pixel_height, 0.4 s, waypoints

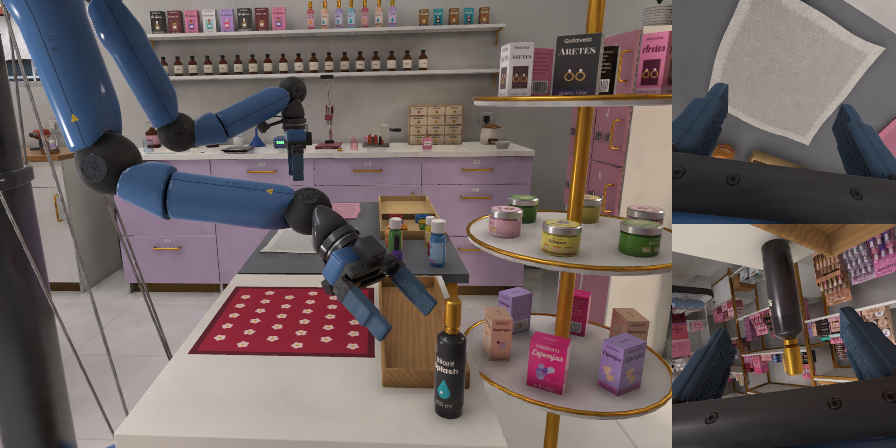R 88 292 621, 61 53 -59, 70 0 72, 94. L -116 204 1360, 0 100 0, -20 0 98, 94. Base. Camera 407, 0 25 97, 100 2 0

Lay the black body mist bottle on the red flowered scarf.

R403319108 L295175196500500500500 B500500500
